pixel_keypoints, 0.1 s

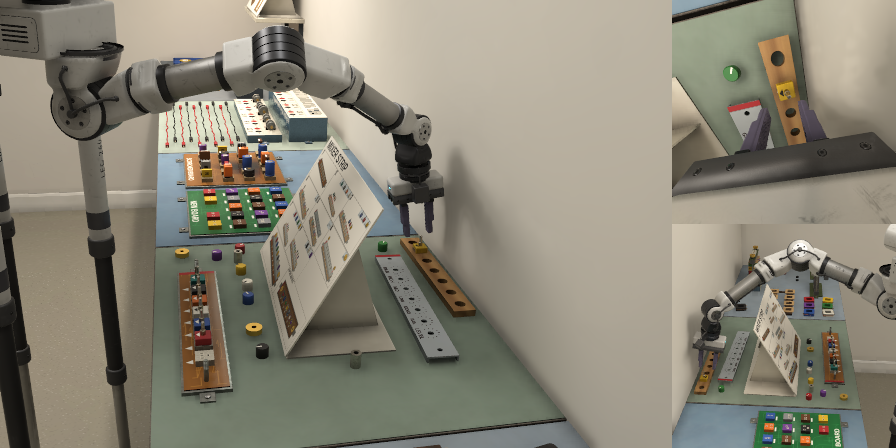R 177 10 1539, 10 91 41, 97 -18 16, 40. Base. Camera 670, 4 -92 -39

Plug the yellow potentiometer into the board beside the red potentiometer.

R580439512570519512596511512 B500500500
